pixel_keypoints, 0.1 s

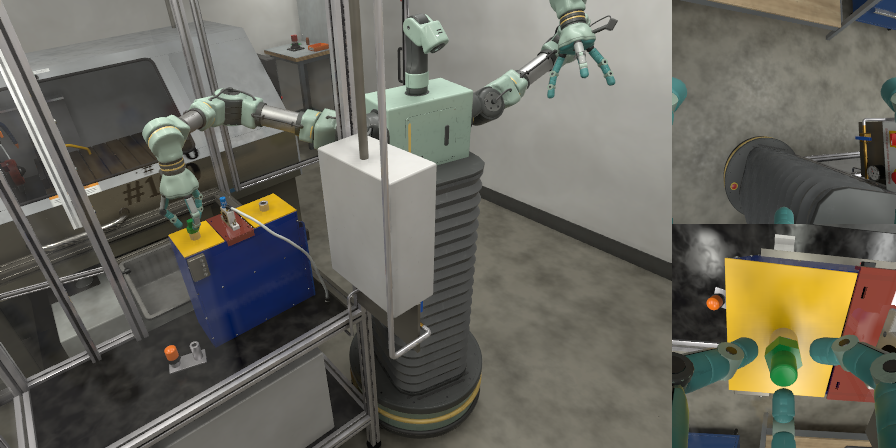R -388 -8 1214, 10 84 54, 98 -18 11, 44, tips 0 -30 146, 26 15 146, -26 14 147. L 638 -367 1184, 11 99 -6, -41 -1 -91, 142, tips 0 82 147, 71 -41 147, -71 -41 147. Base. Camera 1001, -9 -84 -53

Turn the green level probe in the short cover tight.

R342435500343502488366486512t500500500i500500500m500500500 L736222500 B500500500
